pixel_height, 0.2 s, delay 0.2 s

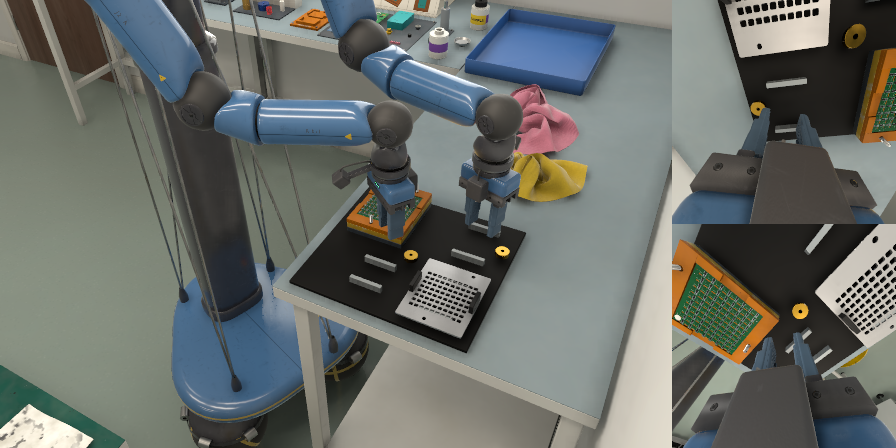R 67 740 853, 2 100 4, 38 3 -93, 28. L 239 748 862, -1 100 -2, -68 1 74, 40. Base. Camera 822, -3 65 76, 100 5 0

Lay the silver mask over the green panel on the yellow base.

R412259073495434501500 L503238052502449499500 B500500500
